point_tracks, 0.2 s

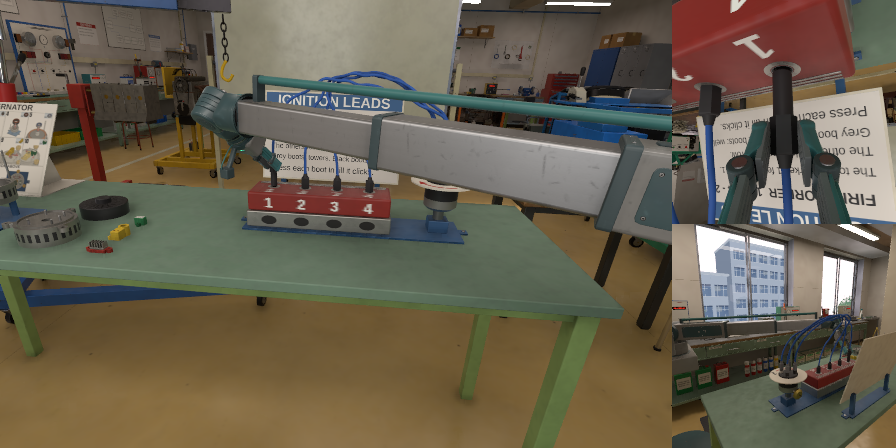R -169 -157 959, 37 35 86, -86 -21 46, 21. Base. Camera 389, 3 -92 -38
0: (243.1, 137.3, 0.856)
1: (276.3, 163.7, 0.950)
2: (263.9, 161.5, 0.969)
base: (0.000, 0.000, 0.000)

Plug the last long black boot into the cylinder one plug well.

0: (243.2, 140.7, 0.859)
1: (273.1, 166.0, 0.958)
2: (267.2, 164.8, 0.967)
